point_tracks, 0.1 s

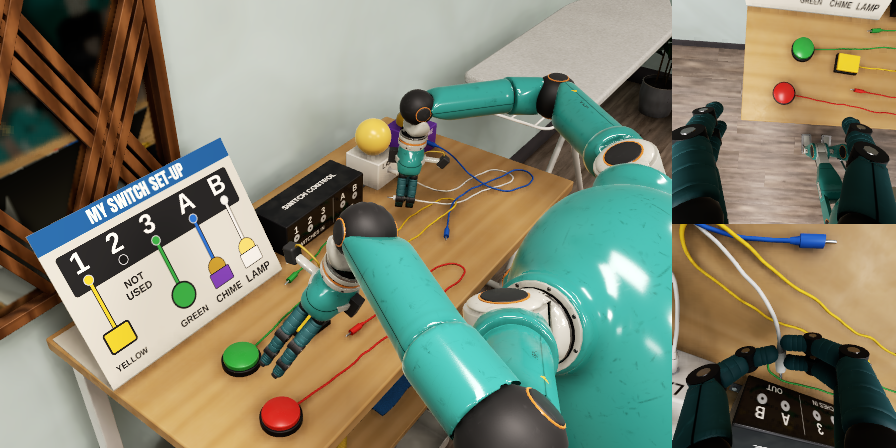R 152 -50 1553, -6 80 60, -12 59 -80, 3, tips 0 -14 129, 12 5 131, -12 7 131. L -39 151 975, -31 60 73, 60 -47 64, 126, tips 0 75 145, 12 -74 147, -12 -74 147. Base. Camera 1725, -1 -80 -60
0: (409.5, 154.4, 1.482)
1: (403.1, 197.7, 1.563)
2: (402.7, 203.5, 1.544)
3: (0.000, -0.014, 0.129)
4: (0.012, 0.005, 0.131)
5: (-0.012, 0.007, 0.131)
10: (334.0, 284.8, 0.887)
11: (338.7, 302.5, 1.022)
12: (272.9, 362.0, 0.928)
13: (0.000, 0.075, 0.145)
14: (0.012, -0.074, 0.147)
15: (-0.012, -0.074, 0.147)
base: (0.000, 0.000, 0.000)

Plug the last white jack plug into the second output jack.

0: (401.3, 156.6, 1.483)
1: (396.6, 199.7, 1.563)
2: (393.8, 204.4, 1.549)
3: (0.000, 0.001, 0.119)
4: (0.012, -0.008, 0.122)
5: (-0.012, -0.008, 0.122)
10: (333.8, 284.9, 0.887)
11: (338.5, 302.5, 1.022)
12: (272.7, 362.0, 0.928)
